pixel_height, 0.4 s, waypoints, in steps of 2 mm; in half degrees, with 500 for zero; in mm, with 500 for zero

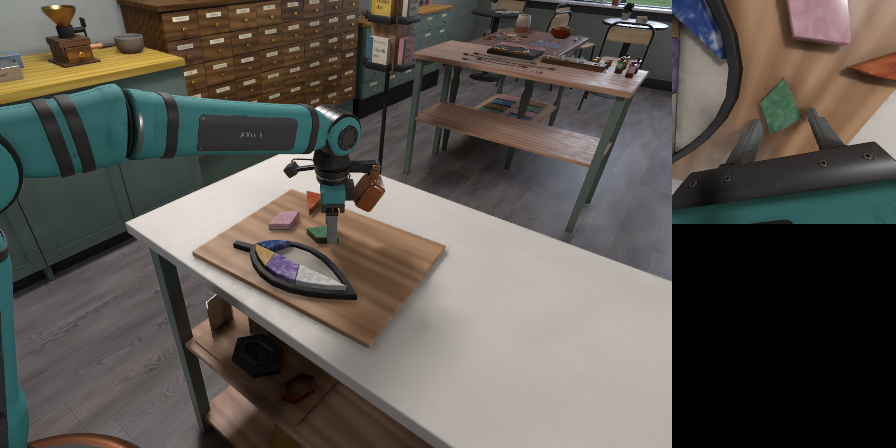R 0 529 772, 0 100 0, -6 0 100, 62. Camera 1427, 1 56 83, 100 -2 0

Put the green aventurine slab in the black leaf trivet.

R330228447
